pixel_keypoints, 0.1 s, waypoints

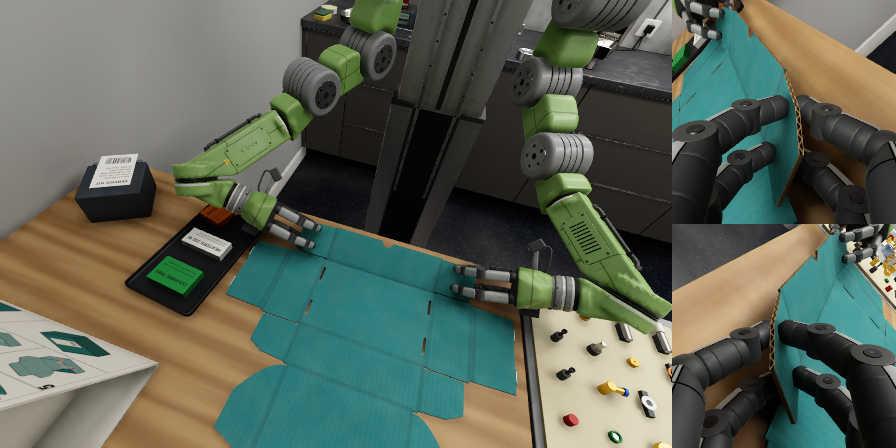R -51 23 668, 87 44 23, 18 15 -97, 0, tips 18 -10 147, 18 3 144, -18 12 147, -18 -3 145. L 247 108 625, -86 -7 50, 50 3 86, 0, tips 19 12 147, 18 -5 146, -18 -12 148, -18 5 147. Base. Camera 1427, 9 -68 -73

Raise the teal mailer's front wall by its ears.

R428469547478505511476511513t500518491i500487493m500475488r500513493 L690582554622568518623577509t500483492i500516490m500527487r500480489 B500501500
